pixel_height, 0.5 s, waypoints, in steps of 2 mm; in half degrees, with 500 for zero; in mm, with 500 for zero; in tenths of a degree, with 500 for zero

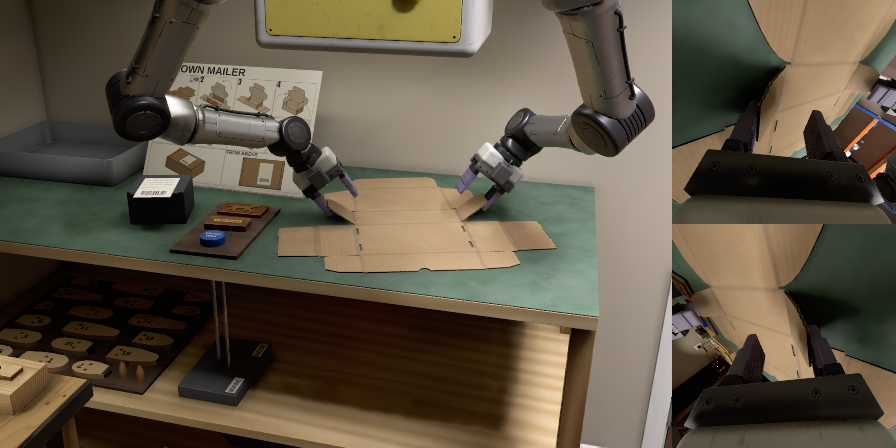R 286 575 1527, -61 79 -3, 79 61 4, 54. L 4 576 1512, 61 79 3, 79 -61 4, 56. Base. Camera 1468, 0 39 92, 100 1 0

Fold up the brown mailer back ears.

R448189452502500462482 L364192451498500537481 B500500500
